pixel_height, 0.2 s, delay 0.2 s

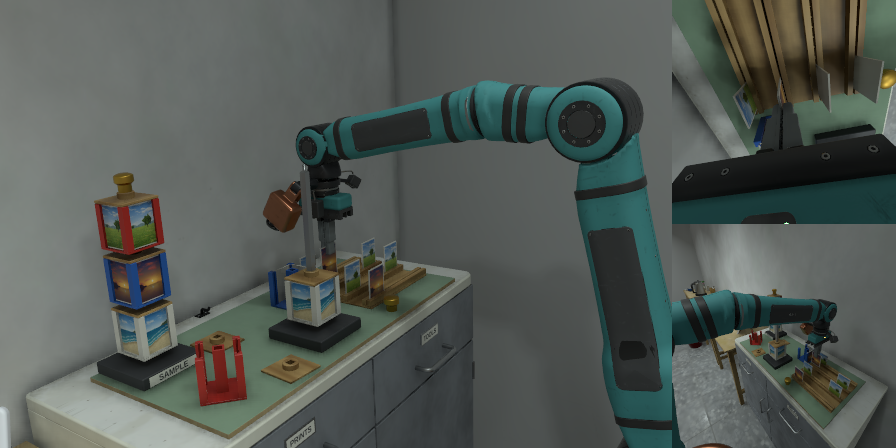R -41 408 1336, 0 100 0, 80 0 -59, 1. Camera 520, -1 26 97, 100 6 0

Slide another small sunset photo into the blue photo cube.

R312225172500500500499
